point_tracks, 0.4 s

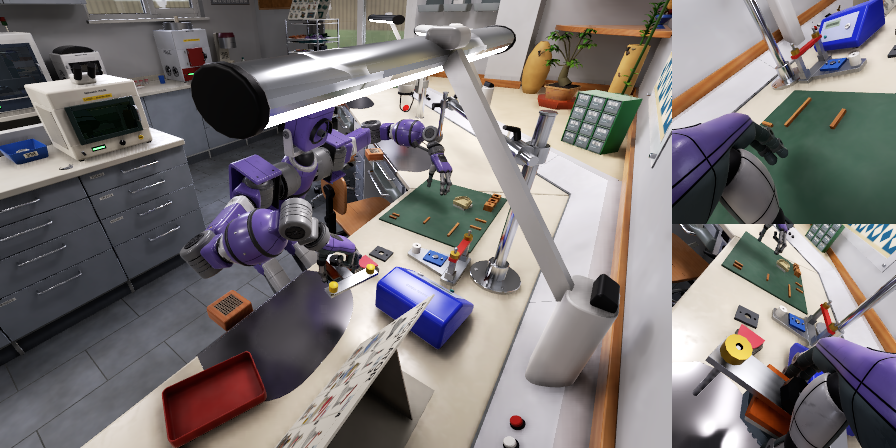R 4 123 834, 3 86 50, 85 -29 44, 59, tips 15 10 124, 25 83 126, 6 86 126, -10 43 56. L 414 -148 1352, -6 91 42, -36 -41 84, 82, tips 15 1 124, 24 -95 126, 6 -95 125, -10 -40 66. Base. Camera 690, -2 -84 -54
0: (335.0, 231.1, 0.774)
1: (323.1, 276.9, 0.816)
2: (349.5, 265.8, 0.852)
3: (0.015, 0.010, 0.124)
4: (0.025, 0.083, 0.126)
5: (0.006, 0.086, 0.126)
6: (-0.010, 0.043, 0.056)
10: (440.9, 158.3, 1.302)
11: (427.9, 183.3, 1.395)
12: (443.0, 191.1, 1.310)
13: (0.015, 0.001, 0.124)
14: (0.024, -0.095, 0.126)
15: (0.006, -0.095, 0.125)
16: (-0.010, -0.040, 0.066)
base: (0.000, 0.000, 0.000)

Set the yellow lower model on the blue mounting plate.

0: (335.1, 230.6, 0.773)
1: (325.8, 275.4, 0.819)
2: (347.1, 266.4, 0.848)
3: (0.019, 0.048, 0.115)
4: (0.021, 0.063, 0.123)
5: (0.008, 0.068, 0.123)
10: (469.6, 159.5, 1.287)
11: (451.3, 183.2, 1.381)
12: (470.0, 192.7, 1.304)
16: (-0.010, -0.040, 0.065)
